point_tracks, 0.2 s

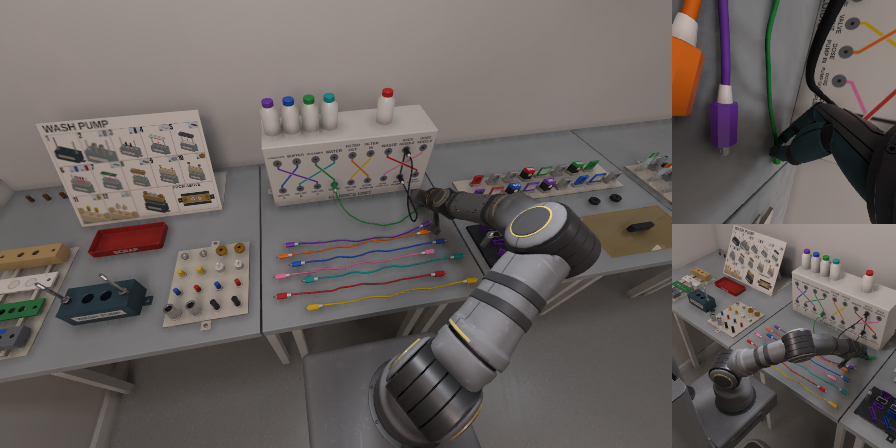R 287 -75 911, 48 6 88, -77 -45 45, 0, tips 13 31 105, 13 46 106, 6 37 58. Base. Head -10 51. Camera 675, 0 -63 -78
0: (414.2, 194.6, 0.805)
1: (425.4, 201.5, 0.906)
2: (419.8, 199.0, 0.915)
3: (0.013, 0.031, 0.105)
4: (0.013, 0.046, 0.106)
5: (0.006, 0.037, 0.058)
base: (0.000, 0.000, 0.000)
head: (-0.174, 0.889)

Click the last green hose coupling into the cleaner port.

0: (414.1, 187.7, 0.782)
1: (425.6, 197.1, 0.882)
2: (420.0, 194.4, 0.891)
3: (0.013, 0.037, 0.104)
4: (0.014, 0.038, 0.104)
5: (0.006, 0.037, 0.056)
